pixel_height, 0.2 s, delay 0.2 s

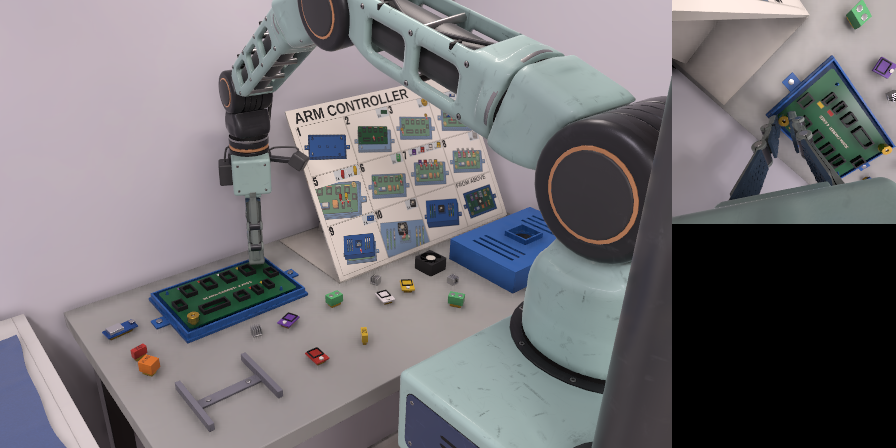R -145 555 1010, -1 100 0, 16 0 -99, 17. Base. Camera 598, -1 45 89, 100 1 0

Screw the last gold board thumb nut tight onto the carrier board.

R255247045499500499515
